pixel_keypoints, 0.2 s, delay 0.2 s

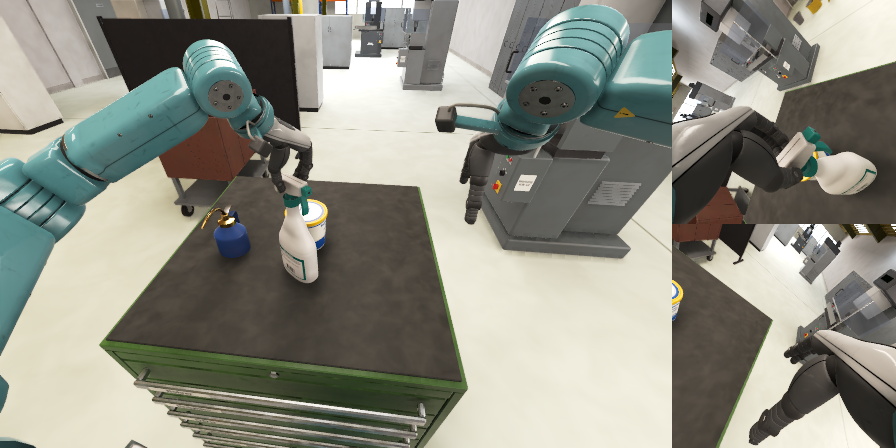R 215 -47 438, 0 78 63, 32 -59 74, 96, tips 15 -12 123, 21 106 124, 4 106 125. L -88 -82 528, -12 69 71, -69 46 -57, 25, tips 15 -25 124, 22 -64 126, 4 -65 126. Camera 527, 0 -78 -63

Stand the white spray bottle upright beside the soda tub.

R659342499 L448309394428425382468401439t500523500i500473500m500475500
